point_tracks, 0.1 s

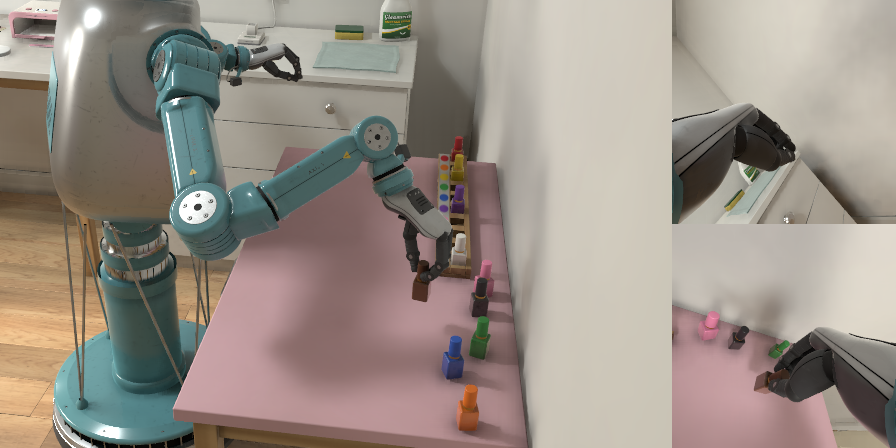R 140 70 1255, -3 87 50, 76 34 -55, 10, tips 16 33 125, 21 59 125, 5 56 125. L -104 -382 2042, 64 50 58, -68 72 13, 0, tips 14 -43 124, 21 -53 125, 4 -49 125. Base. Camera 1560, 3 -86 -51
0: (429.7, 200.7, 1.195)
1: (415.2, 263.6, 1.263)
2: (430.7, 270.6, 1.247)
3: (0.016, 0.033, 0.125)
4: (0.021, 0.059, 0.125)
5: (0.005, 0.056, 0.125)
10: (262.6, 46.0, 1.972)
11: (292.2, 78.1, 2.044)
12: (297.5, 72.3, 2.041)
13: (0.014, -0.043, 0.124)
14: (0.021, -0.053, 0.125)
15: (0.004, -0.049, 0.125)
base: (0.000, 0.000, 0.000)

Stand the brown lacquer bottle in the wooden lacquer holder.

0: (429.6, 188.7, 1.229)
1: (417.9, 251.6, 1.295)
2: (428.1, 256.0, 1.284)
3: (0.017, 0.048, 0.120)
4: (0.020, 0.049, 0.122)
5: (0.005, 0.049, 0.122)
10: (262.6, 46.0, 1.973)
11: (292.2, 78.1, 2.044)
12: (297.4, 72.3, 2.041)
13: (0.013, -0.045, 0.123)
14: (0.021, -0.051, 0.124)
